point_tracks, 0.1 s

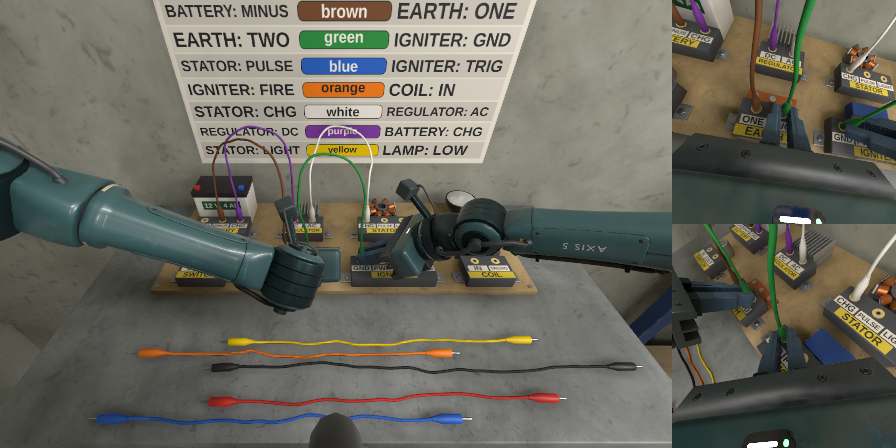R 54 56 573, -67 25 70, 49 -56 67, 10. L -50 60 569, -1 0 100, 100 -1 1, 10. Base. Head 0 40. Camera 468, 0 -76 -64
0: (422.7, 240.1, 0.488)
1: (361.6, 259.6, 0.563)
2: (368.8, 249.2, 0.583)
10: (300.1, 265.2, 0.449)
11: (315.4, 256.3, 0.569)
12: (298.7, 256.4, 0.569)
base: (0.000, 0.000, 0.000)
head: (-0.001, 0.701)

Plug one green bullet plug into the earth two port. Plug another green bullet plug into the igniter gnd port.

0: (422.8, 240.1, 0.488)
1: (359.8, 262.5, 0.558)
2: (370.6, 246.8, 0.587)
10: (300.1, 265.0, 0.448)
11: (319.6, 256.0, 0.568)
12: (294.5, 256.2, 0.568)
